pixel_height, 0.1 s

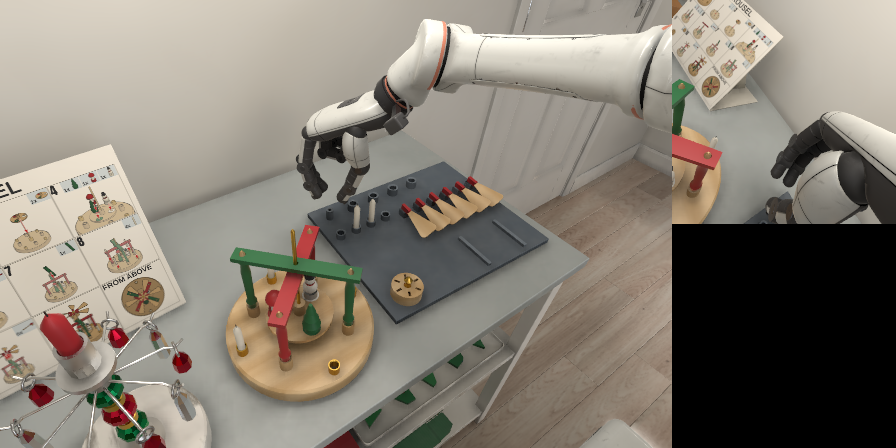R -5 477 602, -7 100 -5, -91 -4 42, 24, tips 21 43 176, 34 89 178, 9 89 178, -14 57 94, -30 55 85. Base. Camera 644, 1 68 73, 100 -1 0

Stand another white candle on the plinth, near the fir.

R339186161502518499501t500500500i500500500m500500500r500500500l500500500 B500500500
